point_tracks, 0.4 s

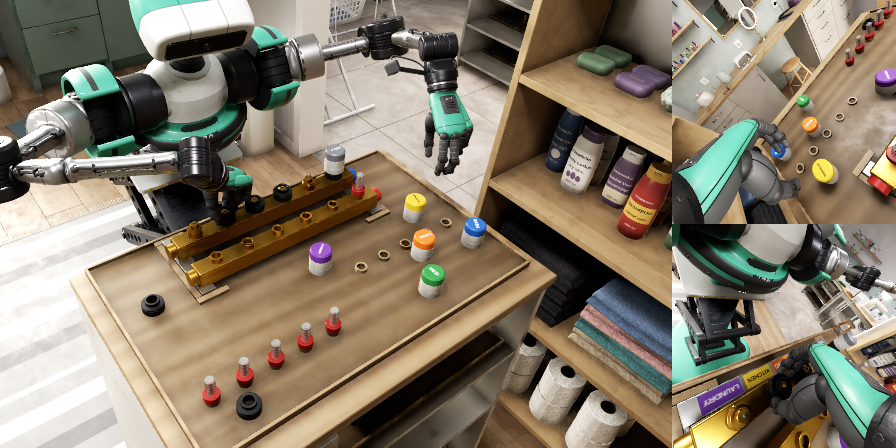R -220 -24 1166, -6 75 66, 32 -61 73, 32, tips 14 24 124, 24 71 125, 6 72 125, -10 40 60, -21 40 54. L 203 -130 1205, -7 75 66, -30 -64 70, 47, tips 15 -16 124, 24 -78 125, 6 -78 125, -10 -40 66, -21 -39 59. Base. Camera 1707, 6 -75 -66
0: (218.8, 161.1, 1.087)
1: (217.0, 219.1, 1.147)
2: (229.1, 203.3, 1.184)
3: (0.014, 0.024, 0.124)
4: (0.024, 0.071, 0.125)
5: (0.006, 0.072, 0.125)
6: (-0.010, 0.040, 0.060)
7: (-0.021, 0.040, 0.054)
10: (446.1, 107.5, 1.126)
11: (427.8, 150.1, 1.229)
12: (441.8, 168.8, 1.181)
13: (0.015, -0.016, 0.124)
14: (0.024, -0.078, 0.125)
15: (0.006, -0.078, 0.125)
16: (-0.010, -0.040, 0.066)
17: (-0.021, -0.039, 0.059)
base: (0.000, 0.000, 0.000)

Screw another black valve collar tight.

0: (218.9, 160.4, 1.088)
1: (213.7, 212.2, 1.161)
2: (232.4, 208.5, 1.173)
3: (0.017, 0.038, 0.121)
4: (0.023, 0.064, 0.124)
5: (0.006, 0.064, 0.122)
6: (-0.010, 0.041, 0.057)
7: (-0.021, 0.041, 0.051)
10: (446.0, 107.1, 1.126)
11: (427.7, 149.8, 1.228)
12: (441.8, 168.6, 1.181)
13: (0.016, -0.015, 0.124)
14: (0.024, -0.079, 0.125)
17: (-0.021, -0.039, 0.060)
